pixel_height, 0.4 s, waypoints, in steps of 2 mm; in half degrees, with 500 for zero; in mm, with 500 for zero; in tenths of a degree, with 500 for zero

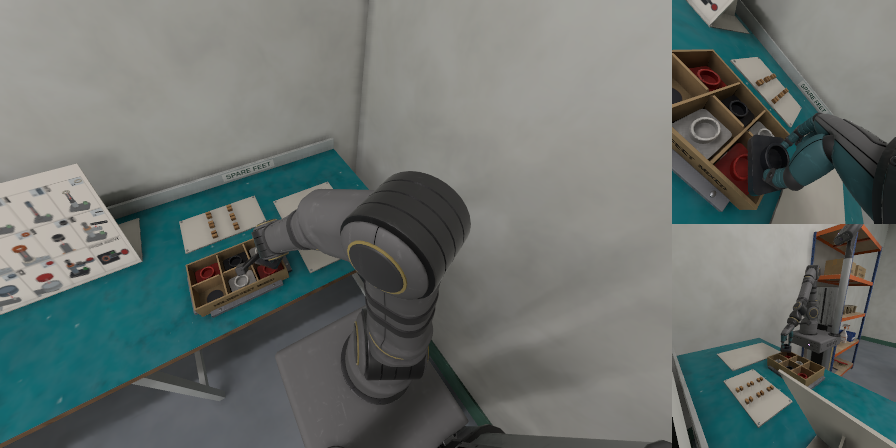R -180 586 360, 1 100 1, -49 0 87, 20, tips 12 16 105, 12 60 105, 6 37 54. Base. Camera 1484, 0 79 61, 100 0 0

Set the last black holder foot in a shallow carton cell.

R227269449499443500485t501521495i503481494m500500500 B500500500
